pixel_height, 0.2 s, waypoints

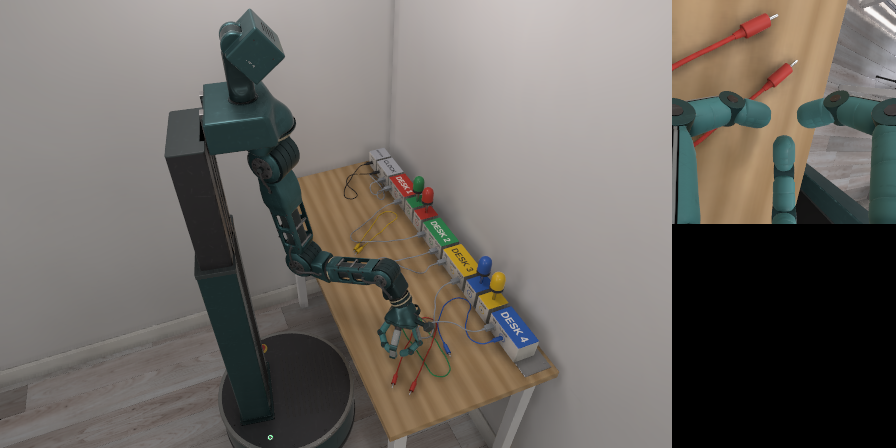R 116 1227 812, -20 82 -54, -95 -28 -9, 24, tips 0 -20 137, 18 10 137, -18 10 136. Base. Camera 1287, -3 67 74, 100 4 0

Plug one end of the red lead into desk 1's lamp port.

R395364043498498501499t500500500i500500500m500500501 B500500500
